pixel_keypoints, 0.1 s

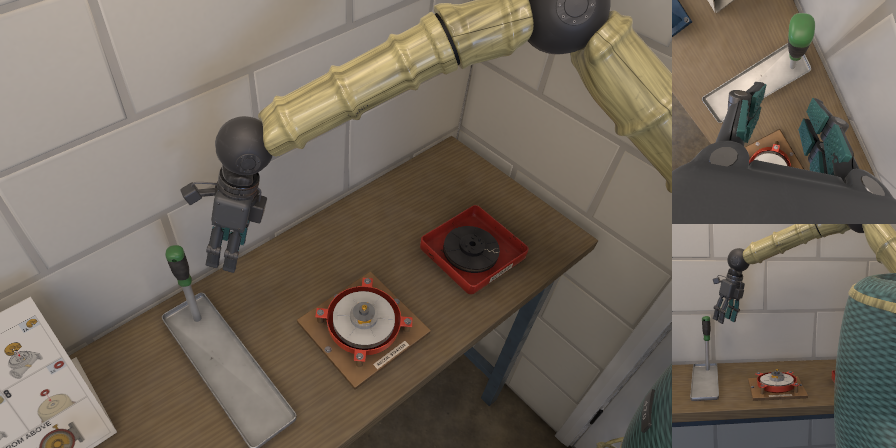R -192 41 1021, -25 68 69, 13 -68 72, 56. Base. Camera 1042, 0 -65 -76

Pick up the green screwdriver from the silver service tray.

R363452490360550495370502493
